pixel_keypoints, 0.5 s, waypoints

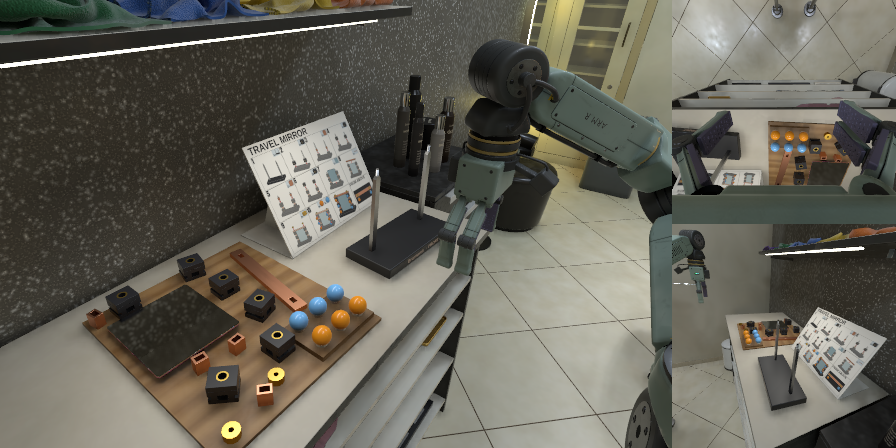R 198 35 624, -1 87 50, -60 40 -70, 120. Base. Camera 625, 1 -87 -50

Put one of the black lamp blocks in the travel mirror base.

R650420509652504509614566507 B502509503
